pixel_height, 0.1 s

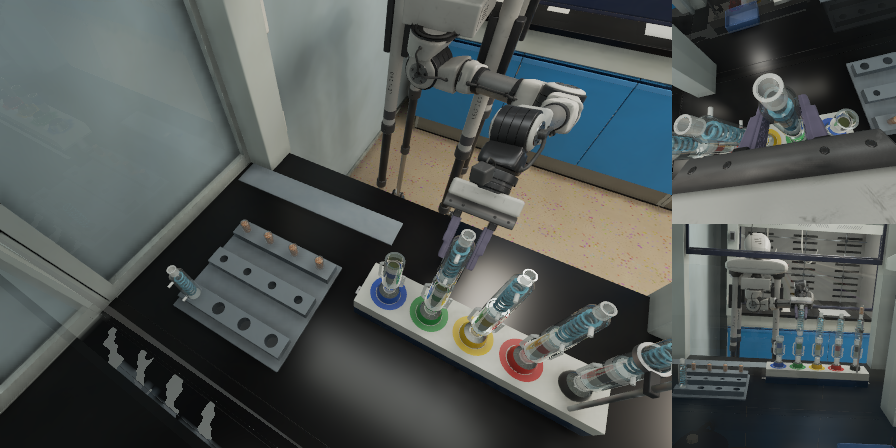R 183 505 280, -39 64 -66, -86 0 51, 37. Base. Camera 862, -4 82 57, 100 4 0

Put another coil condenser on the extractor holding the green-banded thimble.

R455259347500500500494 B500500500
